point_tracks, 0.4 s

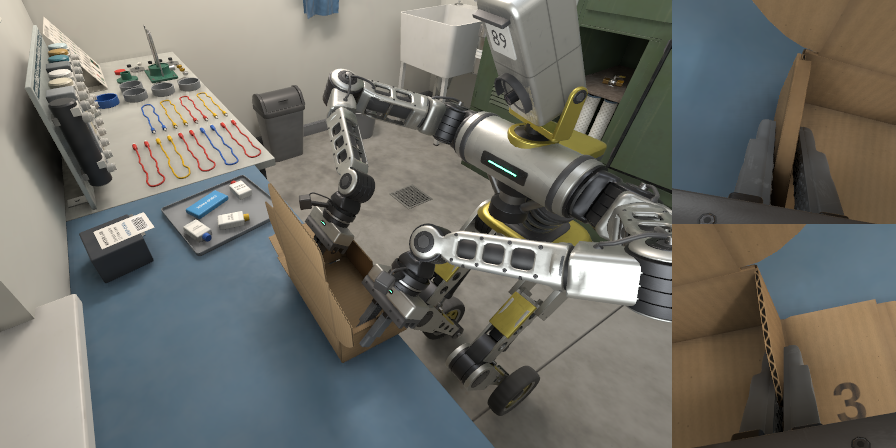R -65 89 831, -52 81 28, -50 -55 67, 3. L 50 200 668, -53 80 28, -50 -56 66, 14. Base. Camera 1428, -2 -77 -64
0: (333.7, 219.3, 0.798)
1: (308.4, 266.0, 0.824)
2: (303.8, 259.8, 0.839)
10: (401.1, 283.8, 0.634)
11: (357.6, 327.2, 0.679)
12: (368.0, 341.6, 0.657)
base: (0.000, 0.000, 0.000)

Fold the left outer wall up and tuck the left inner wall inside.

0: (333.5, 223.5, 0.807)
1: (308.6, 269.7, 0.833)
2: (304.5, 264.2, 0.846)
10: (399.6, 283.9, 0.635)
11: (357.6, 329.6, 0.676)
12: (366.7, 341.0, 0.659)
